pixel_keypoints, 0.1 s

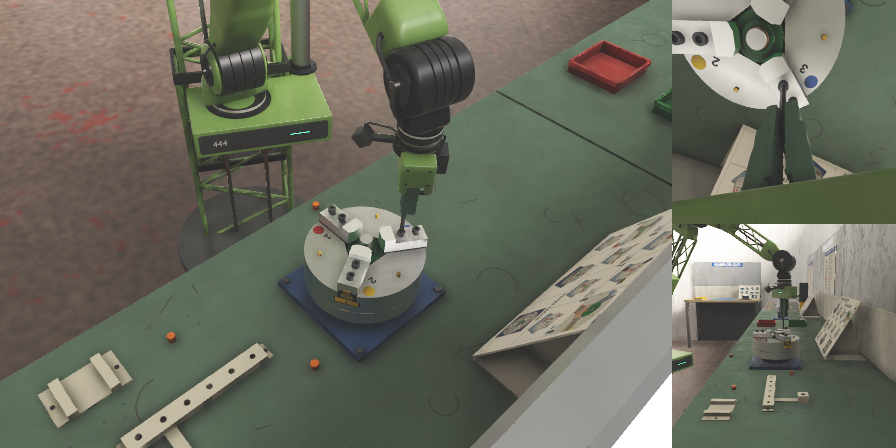R 111 -20 928, -2 70 72, 6 -72 70, 5. Base. Camera 838, 2 -70 -72

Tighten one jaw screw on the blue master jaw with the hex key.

R578390500567486502571474497 B500500500
